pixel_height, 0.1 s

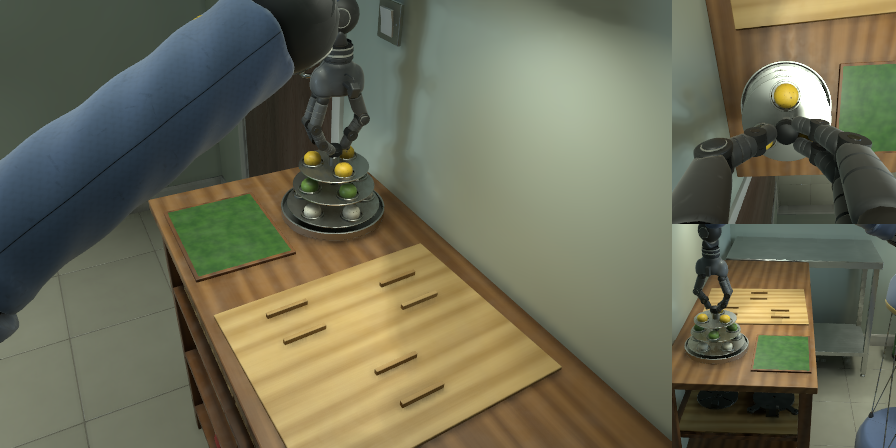R 16 529 1070, 1 100 0, -93 1 -36, 20, tips 0 -21 176, 15 19 177, -15 24 178. Base. Camera 710, 2 57 82, 100 -3 0

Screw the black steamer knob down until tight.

R334141180500548501485t500507498i500496499m500498500 B500500500
